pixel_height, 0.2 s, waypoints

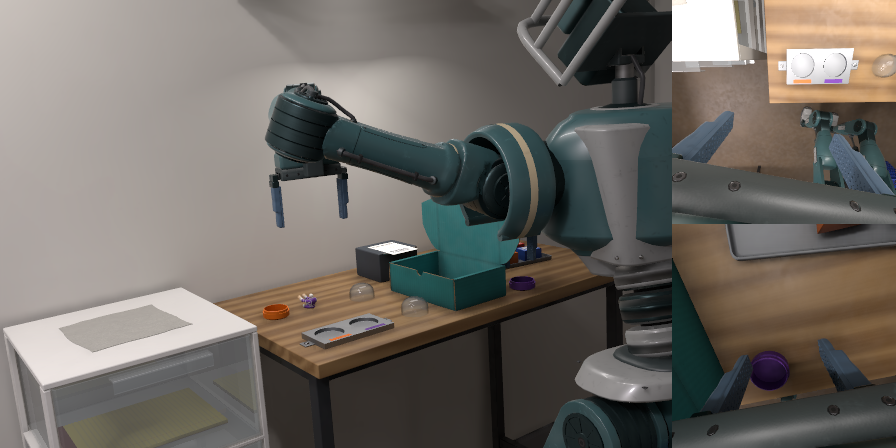R 397 443 1673, -1 100 3, 84 -1 54, 76. L -63 237 1311, 0 100 0, 94 0 33, 110. Base. Camera 501, -2 19 98, 100 8 0

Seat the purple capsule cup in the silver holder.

R520258059506469505500 L311215264
